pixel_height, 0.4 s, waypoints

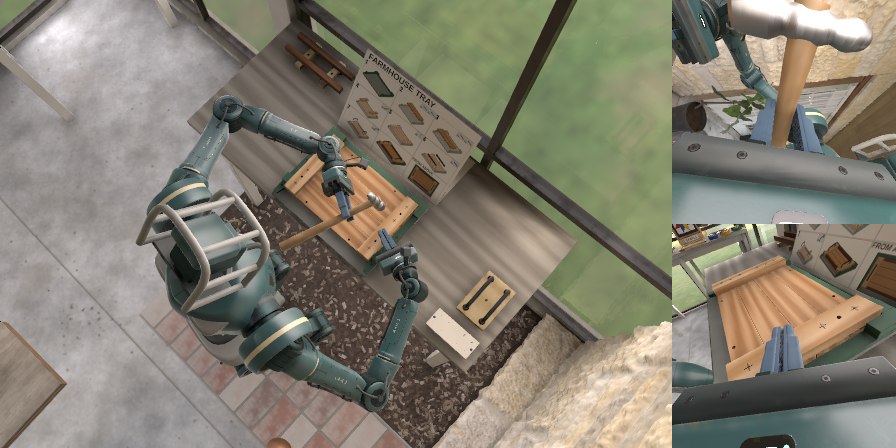R 37 1667 447, -39 32 86, 91 0 41, 2. L -61 1502 456, 26 -8 -96, -32 -95 0, 23. Base. Camera 1744, -6 96 28, 100 6 0

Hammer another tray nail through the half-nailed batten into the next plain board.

R382234063499500499498 L347214241500500499478 B500500500
